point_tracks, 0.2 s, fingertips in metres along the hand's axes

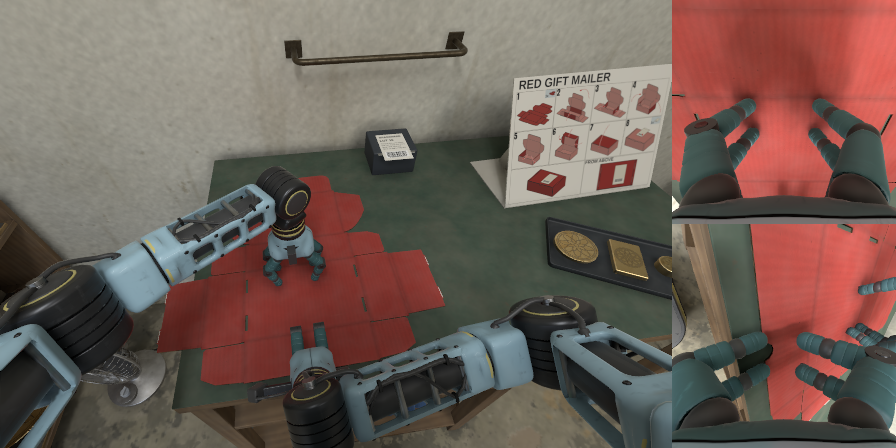R -43 233 575, -11 9 99, -14 -99 8, 25, tips 19 -22 111, 19 19 109, -19 19 109, -19 -22 110. L -84 98 688, 0 67 74, 99 -12 11, 58, tips 19 37 131, 19 -37 131, -19 -37 131, -19 37 131. Base. Camera 593, 0 -67 -74
0: (313.6, 383.6, 0.456)
1: (312.3, 370.0, 0.573)
2: (308.8, 343.8, 0.577)
3 thumb: (0.019, -0.022, 0.111)
4 index: (0.019, 0.019, 0.109)
5 middle: (-0.019, 0.019, 0.109)
6 ring: (-0.019, -0.022, 0.110)
10: (288.7, 232.6, 0.599)
11: (313.3, 267.2, 0.692)
12: (276.0, 272.4, 0.684)
13 thumb: (0.019, 0.037, 0.131)
14 index: (0.019, -0.037, 0.131)
15 middle: (-0.019, -0.037, 0.131)
16 ring: (-0.019, 0.037, 0.131)
base: (0.000, 0.000, 0.000)

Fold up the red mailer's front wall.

0: (311.6, 375.9, 0.453)
1: (310.6, 358.5, 0.571)
2: (308.3, 340.8, 0.573)
3 thumb: (0.019, -0.017, 0.110)
4 index: (0.019, 0.019, 0.110)
6 ring: (-0.019, -0.019, 0.110)
10: (288.9, 236.6, 0.606)
11: (313.0, 270.5, 0.699)
12: (276.5, 275.7, 0.690)
14 index: (0.019, -0.036, 0.131)
15 middle: (-0.019, -0.036, 0.132)
16 ring: (-0.019, 0.036, 0.132)
